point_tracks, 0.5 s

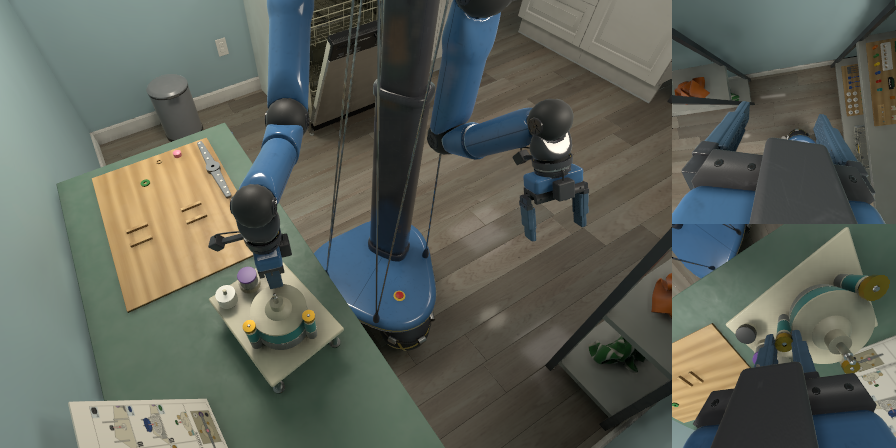R -130 111 898, 4 63 77, 26 74 -62, 24. L 447 5 868, 26 87 42, -96 28 1, 94. Base. Camera 930, -4 -63 -78
0: (263.4, 241.3, 0.805)
1: (271.6, 266.9, 0.912)
2: (275.0, 284.0, 0.885)
10: (551.4, 171.1, 0.817)
11: (527.2, 233.1, 0.868)
12: (581.0, 217.4, 0.867)
base: (0.000, 0.000, 0.000)

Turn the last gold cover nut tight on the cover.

0: (263.6, 241.5, 0.806)
1: (279.3, 271.4, 0.904)
2: (267.0, 279.6, 0.893)
10: (551.3, 171.0, 0.817)
11: (527.1, 233.0, 0.868)
12: (581.0, 217.3, 0.867)
